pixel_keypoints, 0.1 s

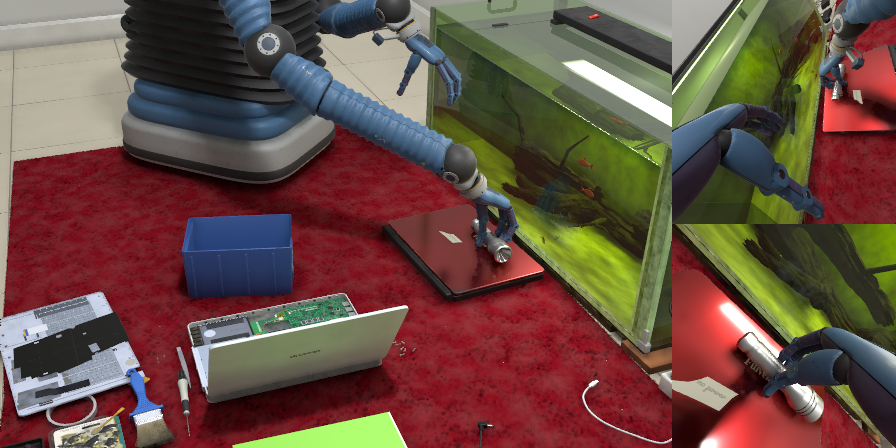R 354 37 1977, 0 90 44, 94 -15 30, 27, tips 15 23 145, 23 65 143, 6 64 142, -10 64 138. L 225 -324 2120, 2 87 49, -89 -21 40, 116, tips 15 27 139, 23 -111 142, 6 -111 142, -11 -112 137. Camera 1067, -2 -87 -50

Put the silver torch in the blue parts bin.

R652446497642517498654514496t501516499i499486495m501492497r500495498 L589239500563302500613314500
